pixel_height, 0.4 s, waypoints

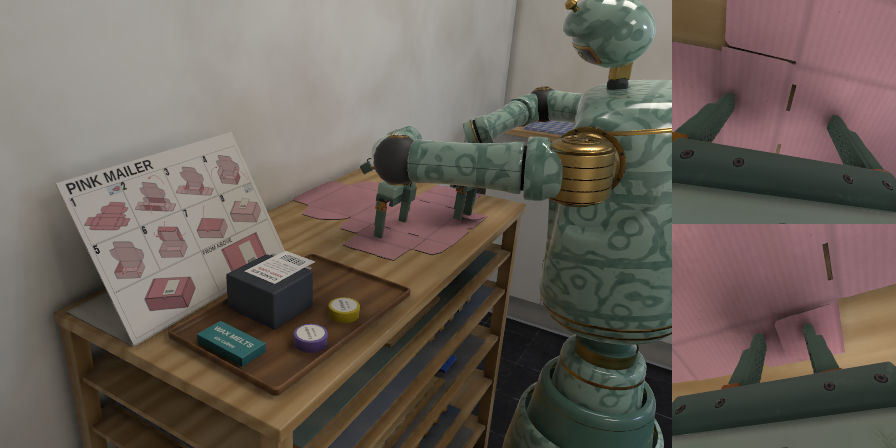R 336 583 1443, -9 100 -3, 62 8 78, 45. L 146 591 1375, -8 99 6, 57 0 82, 110. Base. Camera 606, 1 39 92, 100 -2 0

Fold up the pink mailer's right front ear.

R464202045499500500499 L390226009499500500501 B500500500
